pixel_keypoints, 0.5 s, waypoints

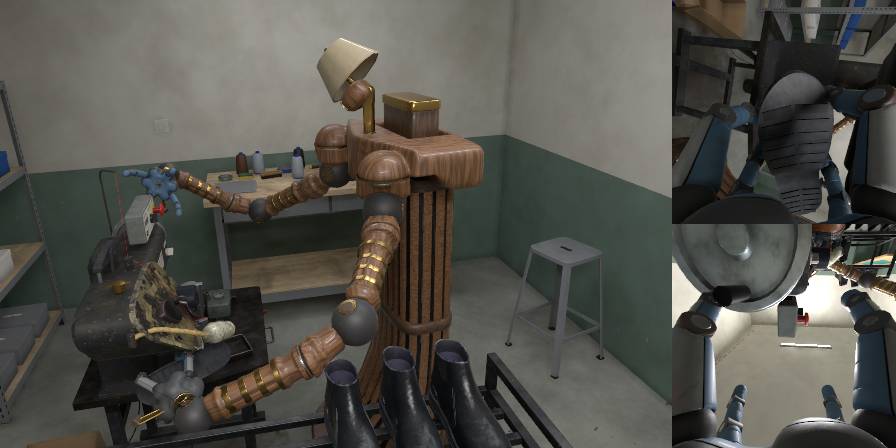R -642 -105 1838, 11 36 -93, 68 -71 -19, 195, tips 0 -109 180, 110 0 179, 0 110 179, -110 0 179. L -448 438 1417, -47 3 88, -79 -45 -41, 96, tips 0 77 178, 39 -7 178, 2 -38 178, -75 11 178. Base. Camera 1823, -4 -93 -36

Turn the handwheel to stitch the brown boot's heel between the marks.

R347458517324506518361442518t500501500 L345756500319730503352748498t502465495i461528476m478541474r539465491 B500500500
